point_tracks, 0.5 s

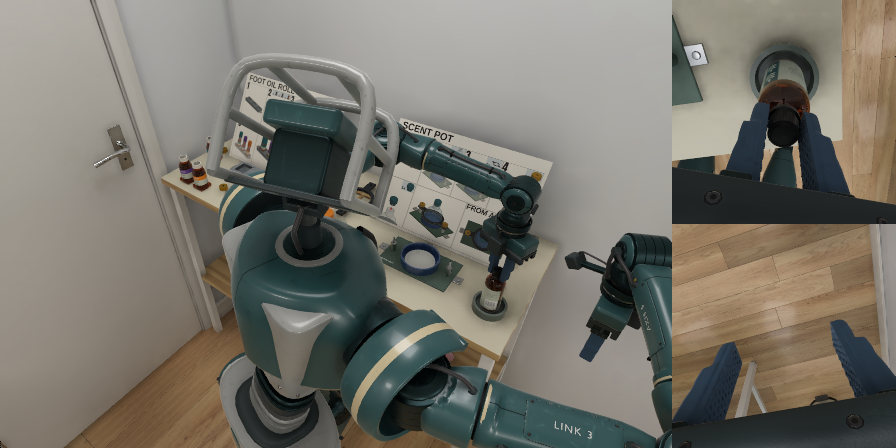R 465 206 806, 1 77 64, 64 -50 58, 70. L 364 106 1003, 2 78 62, 53 52 -67, 24. Base. Camera 855, -2 -77 -64
0: (620.0, 293.2, 0.729)
1: (586.0, 354.7, 0.780)
2: (601.4, 322.4, 0.832)
10: (510.1, 228.9, 0.928)
11: (505.8, 276.3, 0.988)
12: (490.6, 264.7, 1.018)
base: (0.000, 0.000, 0.000)

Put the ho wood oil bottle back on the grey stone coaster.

0: (620.0, 293.3, 0.729)
1: (585.9, 354.8, 0.780)
2: (601.4, 322.5, 0.832)
10: (509.7, 230.1, 0.930)
11: (508.6, 279.8, 0.984)
12: (487.4, 263.3, 1.026)
